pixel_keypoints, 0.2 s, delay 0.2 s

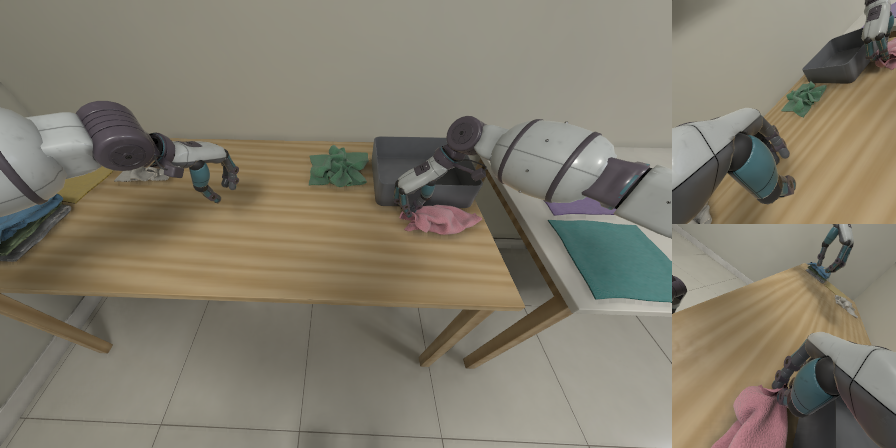R 228 -45 775, 9 65 76, -100 6 6, 0, tips 20 51 152, 36 63 154, 6 58 151. L -291 -88 649, 0 59 81, -42 73 -54, 31, tips 22 -33 153, 30 -84 154, 6 -84 154. Base. Head 0 49. Camera 1396, 0 -66 -75

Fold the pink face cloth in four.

R580408431574460439566460439t505523490i493482492m500497498 L367390501379459497394437504t500500500i500499500m500500500 B500500500
